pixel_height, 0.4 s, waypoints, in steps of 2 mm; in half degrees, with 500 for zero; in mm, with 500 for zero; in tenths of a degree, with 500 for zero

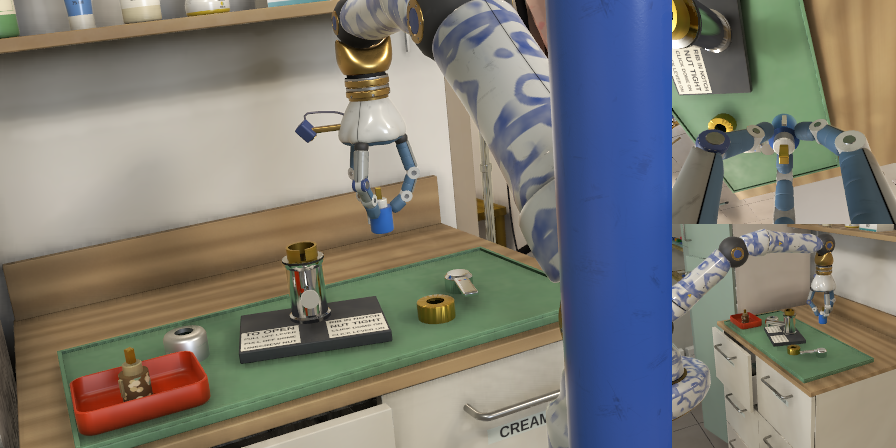R 30 261 1089, 0 100 1, 45 0 89, 25, tips 0 -20 146, 18 11 145, -17 11 145. Base. Camera 1278, -3 25 97, 99 12 0

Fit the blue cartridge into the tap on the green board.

R347195522500407500486t500531481i463478469m537478469 B500500500
